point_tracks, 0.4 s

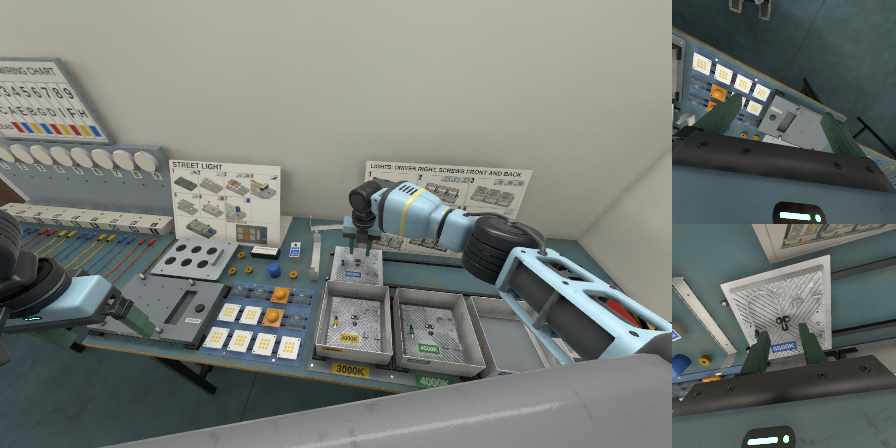R 77 85 725, -1 75 66, 99 9 -9, 40. L -368 177 359, 0 74 67, -99 9 -10, 110. Base. Head -8 42. Camera 637, 0 -74 -67
0: (362.2, 221.2, 0.647)
1: (349.4, 248.4, 0.728)
2: (368.1, 250.3, 0.723)
10: (38.5, 293.6, 0.278)
11: (60.3, 338.9, 0.353)
12: (148.8, 327.7, 0.365)
base: (0.000, 0.000, 0.000)
head: (-0.140, 0.732)

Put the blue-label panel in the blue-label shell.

0: (361.3, 227.6, 0.665)
1: (348.9, 253.1, 0.747)
2: (367.1, 255.0, 0.742)
10: (37.8, 293.5, 0.278)
11: (59.9, 338.8, 0.352)
12: (148.5, 327.5, 0.365)
head: (-0.141, 0.730)
